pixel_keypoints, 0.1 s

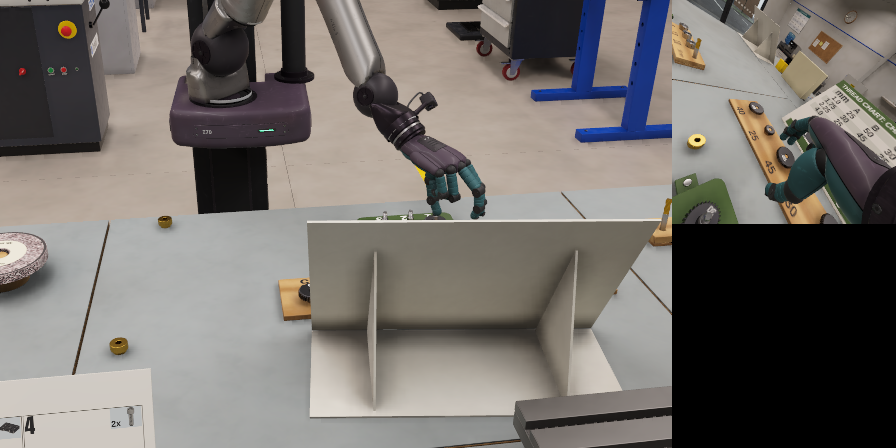R 202 -25 1332, 22 93 28, 69 5 -72, 69, tips 15 5 124, 24 88 126, 6 89 125, -10 41 66, -22 39 60. Base. Camera 699, 0 -88 -47

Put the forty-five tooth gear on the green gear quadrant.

R625401454610500462656514457t500500500i500500500m500500500r500500500l500500500
